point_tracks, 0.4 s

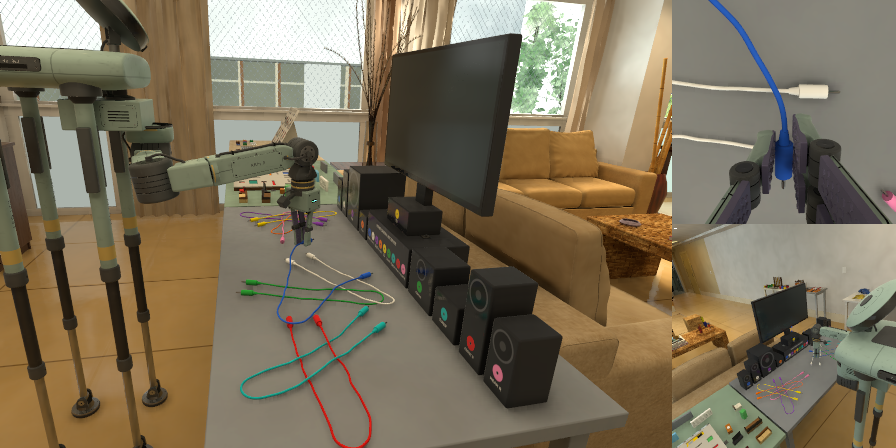R -90 41 1157, 0 93 35, -75 -24 61, 12. Base. Camera 487, 4 -95 -32
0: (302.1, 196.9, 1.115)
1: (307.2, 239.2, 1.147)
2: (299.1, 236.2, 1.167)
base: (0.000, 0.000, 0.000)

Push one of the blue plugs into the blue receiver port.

0: (325.5, 189.0, 1.203)
1: (327.8, 228.4, 1.236)
2: (324.8, 226.4, 1.252)
